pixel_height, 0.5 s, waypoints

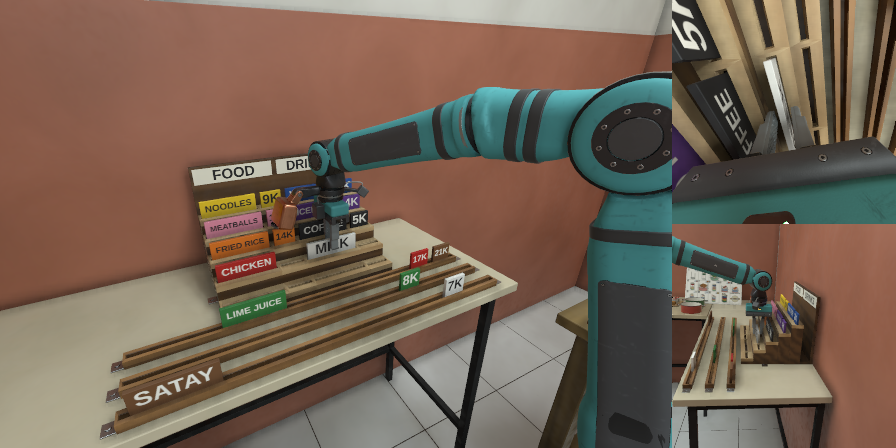R -20 388 773, -1 100 0, 45 1 -89, 21. Base. Camera 463, -1 40 92, 100 2 0

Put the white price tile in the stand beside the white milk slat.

R336219140500500500511 B500500500
